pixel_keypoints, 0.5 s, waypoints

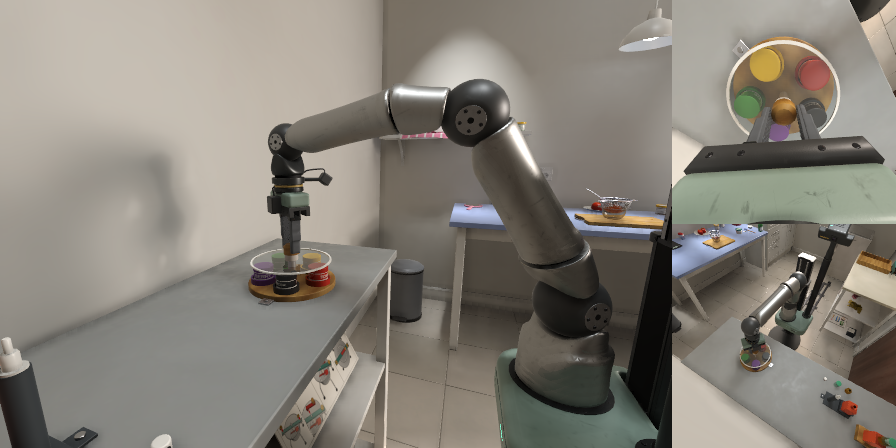R -100 48 725, 1 98 20, 51 17 -84, 36. Base. Camera 288, -1 -98 -21

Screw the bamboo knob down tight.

R452450500453526498455535503 B500500500
